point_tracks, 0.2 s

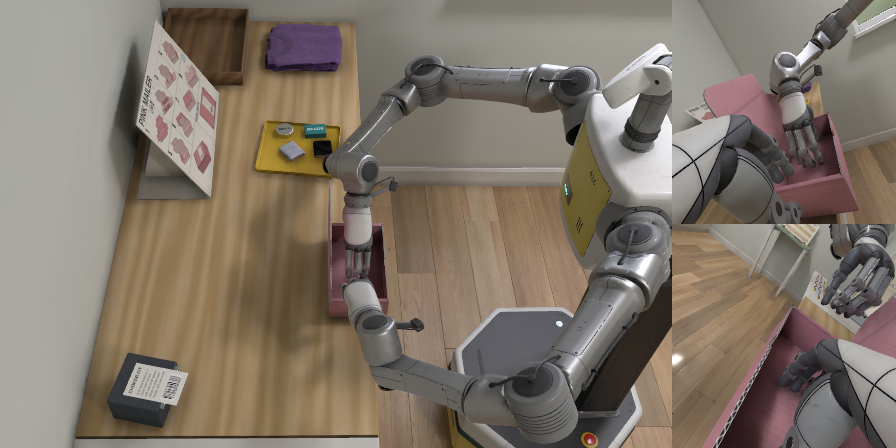R 60 88 1889, -3 65 76, -3 75 -66, 74, tips 11 5 134, 25 93 135, 6 97 135, -12 96 132. L 63 178 1698, 1 30 95, 34 89 -29, 30, tips 15 -28 134, 24 -74 136, 7 -73 136, -12 -74 131. Base. Camera 2292, 3 -65 -76
0: (362.6, 227.3, 1.798)
1: (359.7, 244.2, 1.919)
2: (359.4, 274.4, 1.858)
3: (0.011, 0.005, 0.134)
4: (0.025, 0.093, 0.135)
5: (0.006, 0.097, 0.135)
6: (-0.012, 0.096, 0.132)
10: (365.0, 292.0, 1.583)
11: (367.7, 314.4, 1.690)
12: (359.8, 293.5, 1.705)
13: (0.015, -0.028, 0.134)
14: (0.024, -0.074, 0.136)
15: (0.007, -0.073, 0.136)
16: (-0.012, -0.074, 0.131)
base: (0.000, 0.000, 0.000)

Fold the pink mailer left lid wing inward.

0: (362.3, 229.2, 1.807)
1: (359.6, 246.4, 1.927)
2: (359.5, 275.5, 1.868)
3: (0.011, 0.008, 0.134)
4: (0.025, 0.095, 0.135)
5: (0.006, 0.095, 0.136)
10: (364.7, 305.9, 1.570)
11: (368.6, 318.8, 1.685)
12: (357.1, 299.0, 1.692)
14: (0.024, -0.073, 0.136)
15: (0.007, -0.074, 0.136)
base: (0.000, 0.000, 0.001)
